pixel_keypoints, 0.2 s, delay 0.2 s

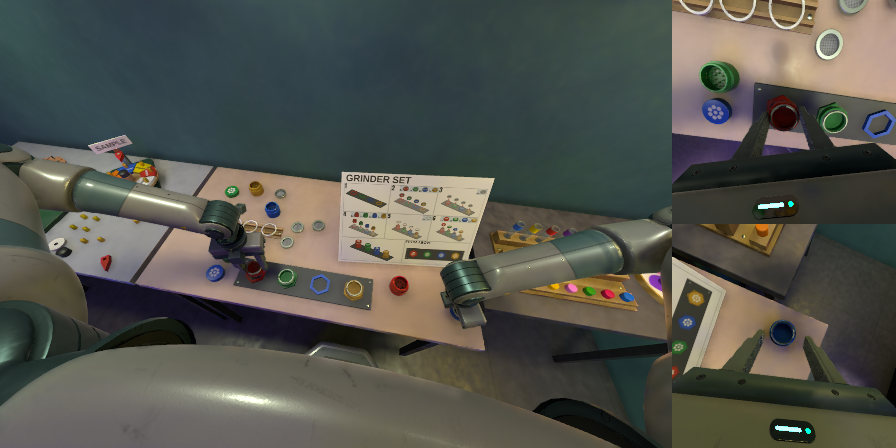R 355 241 636, 41 49 77, 9 82 -57, 74. L -260 138 712, 0 57 82, 99 -10 7, 55. Base. Head 10 55. Camera 1517, 0 -57 -82

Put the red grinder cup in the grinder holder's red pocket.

R624610500 L403539510427563510406568507 B500500500
